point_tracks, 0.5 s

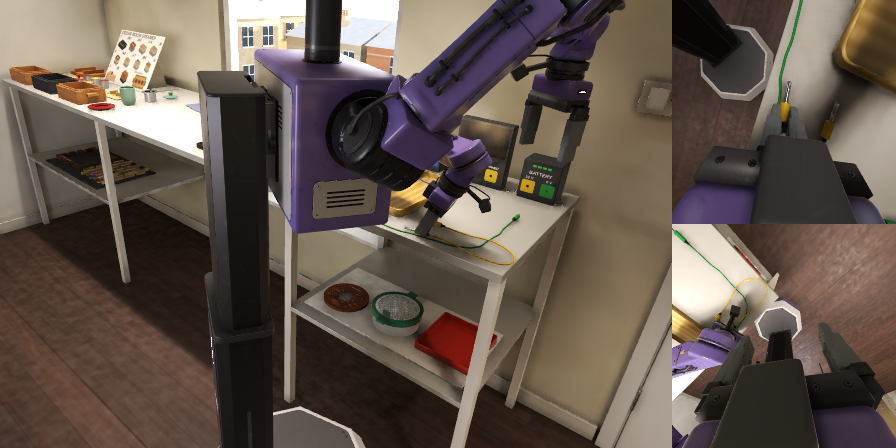R 389 -145 880, -5 89 45, 32 44 -84, 94. L 215 10 1160, -38 73 57, 50 -36 79, 12. Base. Camera 537, 5 -89 -45
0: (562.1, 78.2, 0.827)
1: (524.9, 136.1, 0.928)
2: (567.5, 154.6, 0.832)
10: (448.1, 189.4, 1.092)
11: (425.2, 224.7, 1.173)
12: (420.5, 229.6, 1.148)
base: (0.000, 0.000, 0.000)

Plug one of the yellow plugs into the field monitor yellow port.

0: (562.0, 78.1, 0.827)
1: (524.8, 136.0, 0.928)
2: (567.4, 154.5, 0.832)
10: (454.3, 165.0, 1.086)
11: (428.0, 204.7, 1.154)
12: (427.4, 207.9, 1.136)
